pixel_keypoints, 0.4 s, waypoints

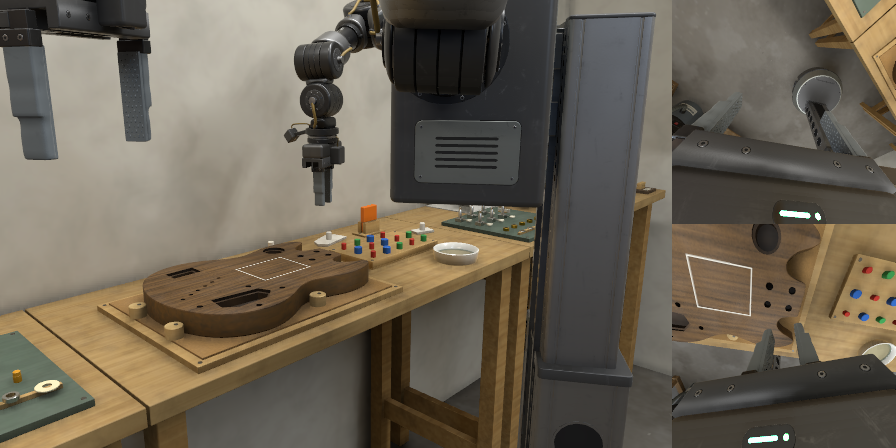R -27 -55 1272, 1 97 24, 37 -22 90, 29. L -187 -70 456, 1 97 24, 23 -24 94, 110. Base. Camera 443, -1 -97 -24

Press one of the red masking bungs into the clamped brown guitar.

R508396551499477558517472543 L241128500305354500200378500 B500500499
